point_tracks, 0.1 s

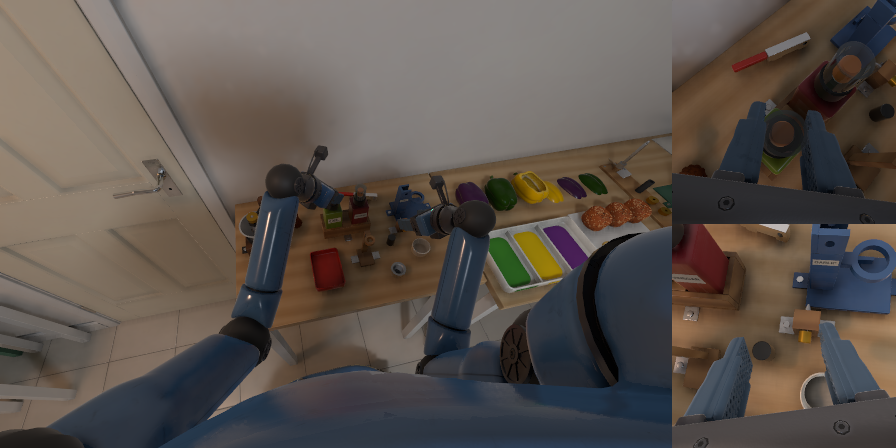R 210 -12 764, -29 -1 96, 88 -39 26, 56. L -8 -80 759, 43 1 90, 75 55 -36, 31. Base. Camera 754, 0 -56 -83
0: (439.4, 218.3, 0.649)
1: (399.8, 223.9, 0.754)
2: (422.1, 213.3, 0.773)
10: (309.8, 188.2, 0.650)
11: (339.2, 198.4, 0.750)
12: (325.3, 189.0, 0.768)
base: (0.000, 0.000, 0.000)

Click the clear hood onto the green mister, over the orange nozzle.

0: (439.2, 218.0, 0.650)
1: (399.7, 223.6, 0.755)
2: (422.0, 213.1, 0.775)
10: (310.6, 192.1, 0.665)
11: (337.8, 201.4, 0.766)
12: (326.8, 194.0, 0.781)
